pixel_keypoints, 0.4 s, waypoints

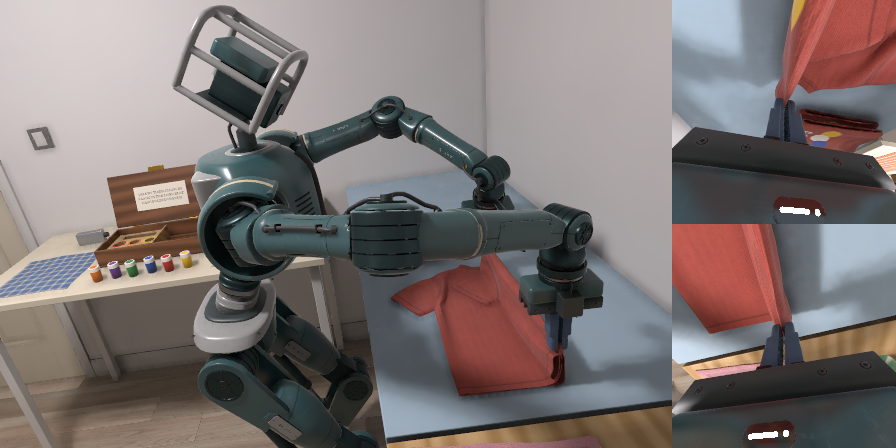R 367 194 747, 15 91 39, 99 -13 -7, 5. L 366 40 1117, 14 72 68, -99 13 6, 4. Base. Camera 1408, -15 -91 -39

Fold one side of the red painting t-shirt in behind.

R745604517732696516750693515 L666486512658539511664539511 B500500500
